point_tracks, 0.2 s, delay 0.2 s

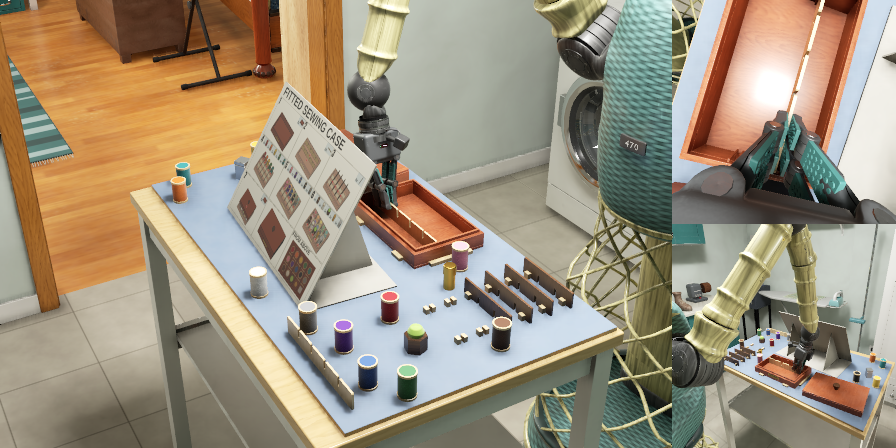R 103 -52 2000, 16 95 27, -88 26 -39, 3. Base. Camera 1032, -3 -86 -51
0: (375.9, 142.2, 1.968)
1: (389.2, 196.9, 2.004)
2: (379.6, 199.6, 1.995)
base: (0.000, 0.000, 0.000)

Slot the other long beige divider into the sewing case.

0: (375.4, 143.1, 1.970)
1: (393.3, 196.5, 2.010)
2: (375.1, 201.7, 1.992)
